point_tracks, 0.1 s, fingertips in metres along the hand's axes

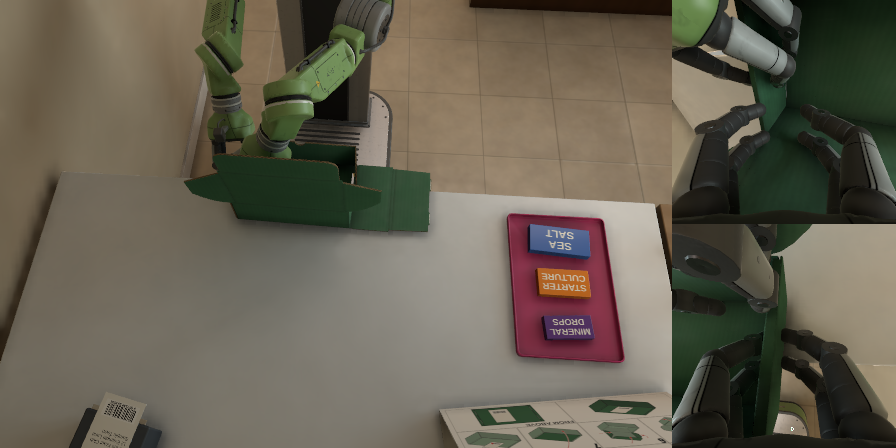R -207 -99 1196, 7 88 46, -99 3 10, 3, tips 18 -17 144, 18 3 144, -18 1 144, -18 -18 145. L -171 -73 1124, -37 52 77, 92 29 24, 37, tips 18 25 146, 18 -28 146, -18 -25 146, -18 25 146. Base. Camera 1932, -1 -43 -90
0: (229.2, 122.4, 1.140)
1: (243.5, 176.4, 1.194)
2: (232.8, 176.9, 1.197)
3 thumb: (0.018, -0.017, 0.144)
4 index: (0.018, 0.003, 0.144)
5 middle: (-0.018, 0.001, 0.144)
6 ring: (-0.018, -0.018, 0.145)
10: (266.1, 149.6, 1.031)
11: (263.4, 190.9, 1.131)
12: (236.2, 182.1, 1.117)
13 thumb: (0.018, 0.025, 0.146)
14 index: (0.018, -0.028, 0.146)
15 middle: (-0.018, -0.025, 0.146)
16 ring: (-0.018, 0.025, 0.146)
base: (0.000, 0.000, 0.000)

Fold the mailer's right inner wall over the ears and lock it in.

0: (229.2, 121.5, 1.136)
1: (243.2, 175.8, 1.190)
2: (234.0, 176.2, 1.192)
3 thumb: (0.019, -0.009, 0.141)
4 index: (0.019, -0.009, 0.138)
5 middle: (-0.017, -0.006, 0.141)
6 ring: (-0.017, -0.014, 0.144)
10: (265.5, 154.1, 1.047)
11: (261.7, 193.8, 1.145)
12: (241.7, 188.0, 1.136)
14 index: (0.018, -0.023, 0.150)
16 ring: (-0.018, 0.025, 0.147)
